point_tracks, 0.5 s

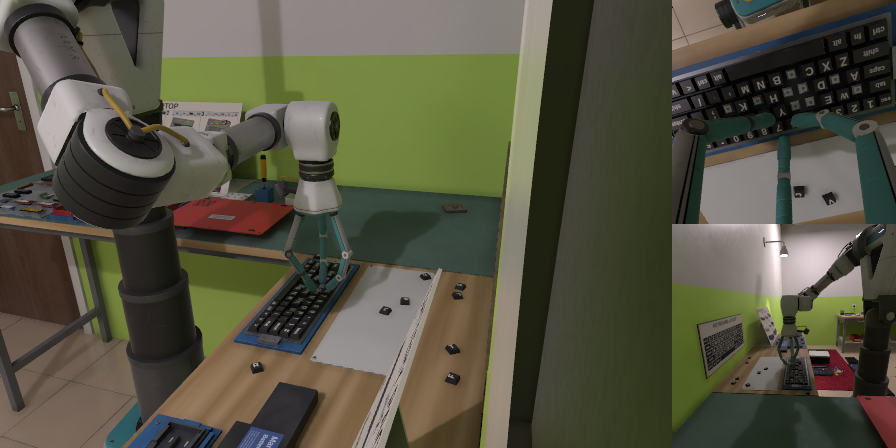R -27 108 925, 3 93 36, 90 -18 39, 21, tips 0 -18 199, 14 8 199, -14 8 199. Base. Camera 474, -3 -93 -37
0: (317.9, 221.2, 0.881)
1: (310.4, 284.2, 0.917)
2: (330.7, 279.1, 0.933)
3: (0.000, -0.018, 0.199)
4: (0.014, 0.008, 0.199)
5: (-0.014, 0.008, 0.199)
base: (0.000, 0.000, 0.000)

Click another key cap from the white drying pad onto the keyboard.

0: (381.0, 232.5, 0.839)
1: (366.6, 297.6, 0.877)
2: (395.1, 292.9, 0.889)
3: (0.000, -0.024, 0.200)
4: (0.020, 0.011, 0.200)
5: (-0.020, 0.011, 0.200)
